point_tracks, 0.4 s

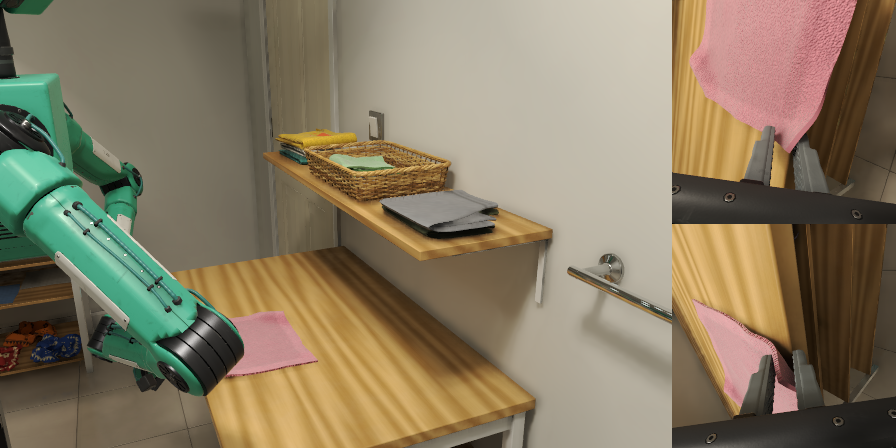R -290 318 1221, 63 49 60, -60 80 -2, 18. L -383 248 1444, 75 59 29, -61 79 -2, 18. Base. Camera 679, -2 -95 -30
0: (149.9, 353.8, 1.150)
1: (202.5, 367.0, 1.221)
2: (191.5, 381.5, 1.221)
10: (139.9, 296.0, 1.409)
11: (176.3, 328.8, 1.444)
12: (185.8, 316.6, 1.445)
base: (0.000, 0.000, 0.000)

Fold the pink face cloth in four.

0: (147.8, 356.5, 1.149)
1: (199.3, 371.1, 1.221)
2: (190.8, 382.3, 1.220)
10: (138.4, 298.1, 1.409)
11: (175.9, 329.4, 1.444)
12: (183.2, 320.1, 1.444)
